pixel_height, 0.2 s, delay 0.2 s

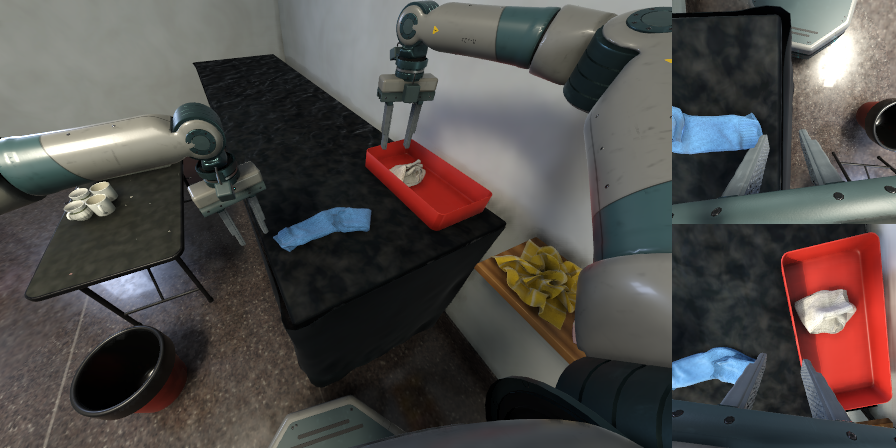R 167 331 634, -1 100 0, 99 1 10, 54. L -201 434 388, 7 100 5, -81 8 -58, 48. Base. Head -14 46. Camera 524, 0 72 69, 100 0 0

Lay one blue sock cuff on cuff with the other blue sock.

R412134202500494500500 L270229072501501500503 B500500500
